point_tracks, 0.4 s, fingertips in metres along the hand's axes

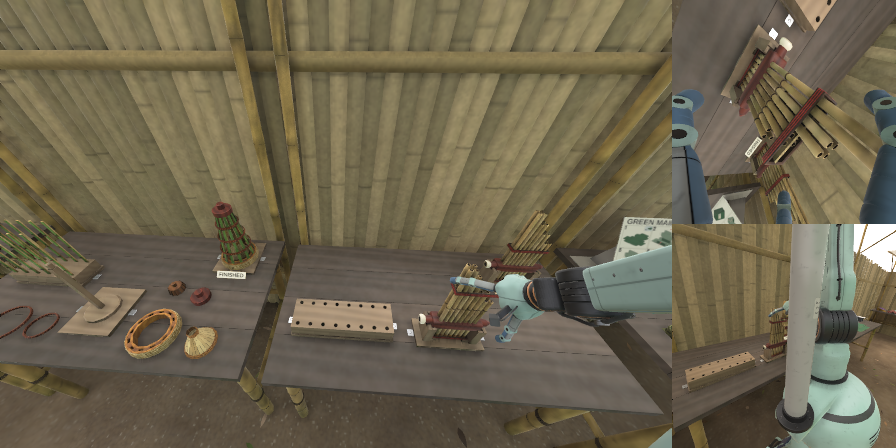R 403 196 595, -3 34 94, -5 -94 34, 142, tips 0 -96 138, 83 48 137, -84 48 138. Base. Head 3 40. Camera 845, 0 -77 -64
0: (523.7, 295.1, 0.482)
1: (495.4, 330.6, 0.568)
2: (478.6, 266.3, 0.623)
3 thumb: (0.000, -0.096, 0.138)
4 index: (0.083, 0.048, 0.137)
5 middle: (-0.084, 0.048, 0.138)
base: (0.000, 0.000, 0.000)
head: (0.053, 0.699)

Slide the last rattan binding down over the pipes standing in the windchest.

0: (515.7, 303.6, 0.504)
1: (489.8, 336.6, 0.589)
2: (473.9, 274.0, 0.645)
4 index: (0.083, 0.048, 0.138)
5 middle: (-0.083, 0.048, 0.138)
head: (0.055, 0.697)
